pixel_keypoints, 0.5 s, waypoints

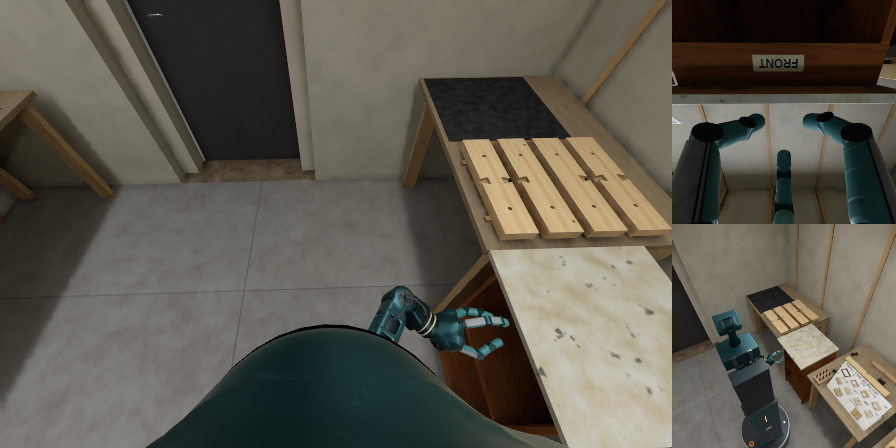R 384 250 683, 100 -4 3, -4 -99 9, 52, tips 0 -34 152, 30 17 153, -30 17 153. Base. Camera 792, 0 -58 -82

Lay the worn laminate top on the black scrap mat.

R604662542652682541649633542i501500500m499500500 B500500500
